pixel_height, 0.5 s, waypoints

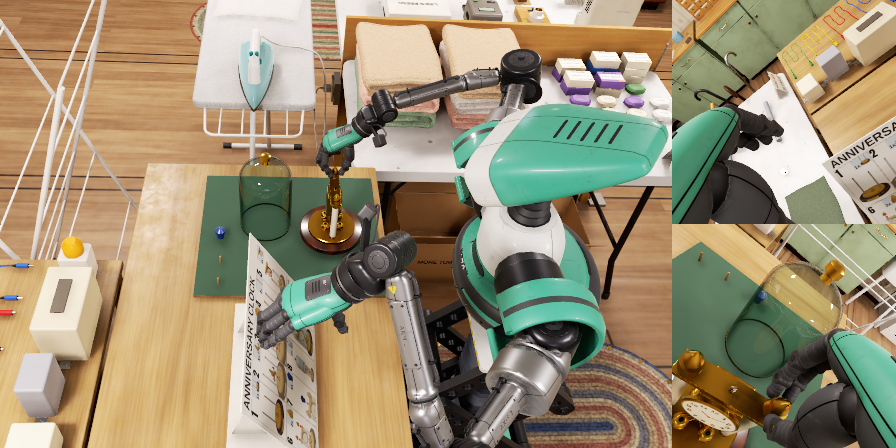R 80 1140 1238, -1 100 -3, -100 -1 -6, 14, tips 15 30 124, 24 57 125, 6 60 125, -10 43 56, -22 42 50. L 14 844 562, 0 100 0, 100 0 4, 96, tips 15 12 123, 21 -106 124, 4 -106 125, -13 -107 122, -28 -104 102. Base. Camera 1336, 5 73 68, 100 -7 0

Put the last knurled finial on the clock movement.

R333172189500500500486t500509498i499496498m500493497r500500500l500500500 L303326492500500500500 B500500500
